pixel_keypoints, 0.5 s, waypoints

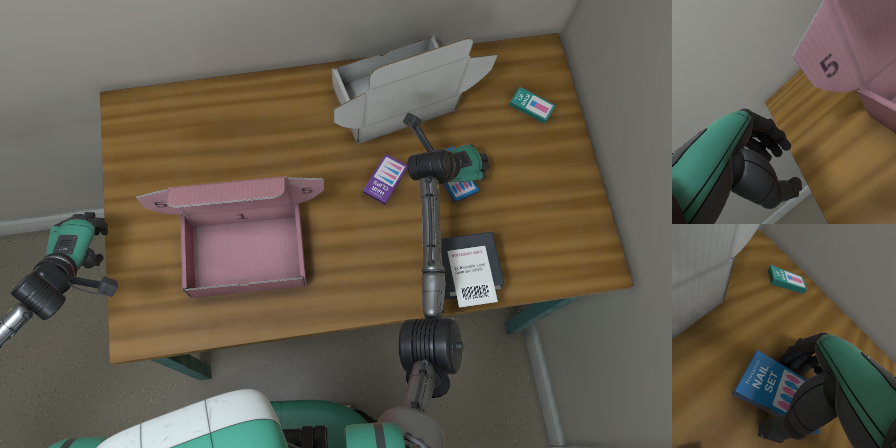R 253 -116 1402, -4 24 97, 91 -40 13, 78, tips 15 0 125, 21 93 126, 4 93 125, -12 94 122, -28 95 107. L -454 39 1240, 1 14 99, -3 99 -14, 35, tips 15 -22 125, 21 -72 125, 4 -72 126, -13 -72 122, -27 -74 109. Base. Camera 2111, 0 -31 -95

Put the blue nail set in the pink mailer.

R627391502596432502633408502t500504500i500496500m500495500r499496500l500496502 L238517500263552500265505500t500500500m500499500r500500500l500500500 B500500500
